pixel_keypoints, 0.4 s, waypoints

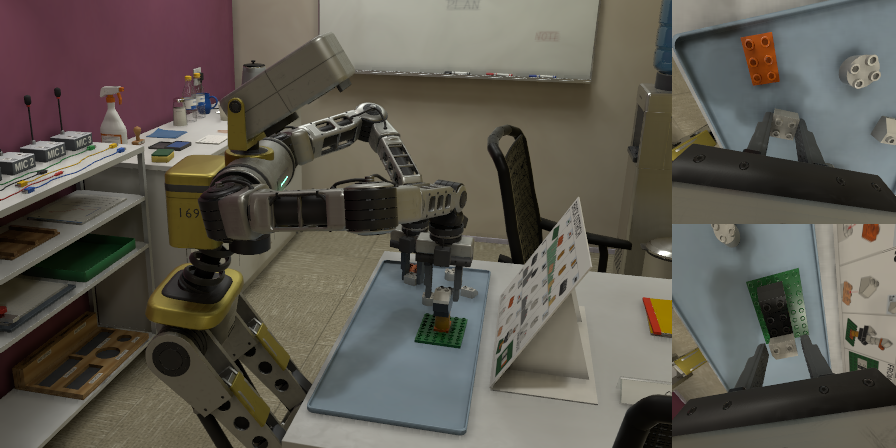R 219 142 1525, 0 94 34, 96 10 -26, 46. L 190 131 1828, 0 95 32, 79 20 -57, 31. Base. Camera 742, 1 -94 -33

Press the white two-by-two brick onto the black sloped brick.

R597491483578572482609577484 L578495493580566498573563488 B500500500
